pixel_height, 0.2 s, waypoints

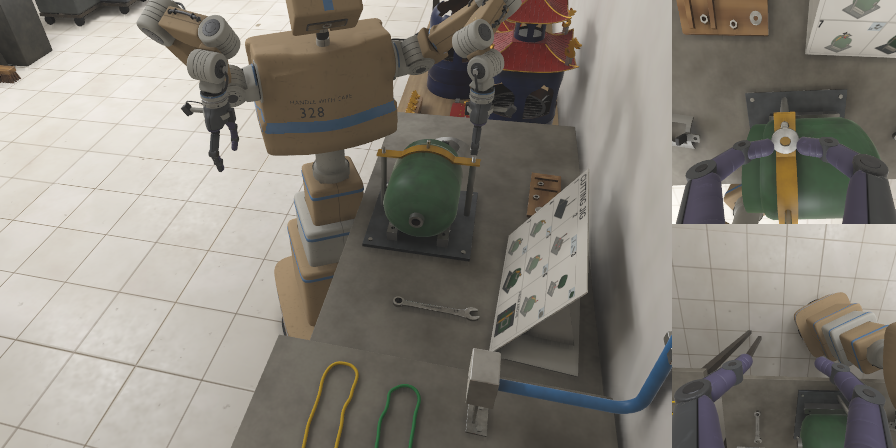R -308 732 1119, -1 100 3, 25 -3 97, 69, tips 0 -44 146, 0 43 147. L 327 823 1235, 0 100 0, -26 0 -97, 22, tips 0 21 130, 0 -17 130. Base. Camera 1066, -4 65 76, 100 6 0

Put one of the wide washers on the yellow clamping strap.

R227154334500500500501t500500500i500500500 L473154223500500500485t500496498i500504498 B500500500
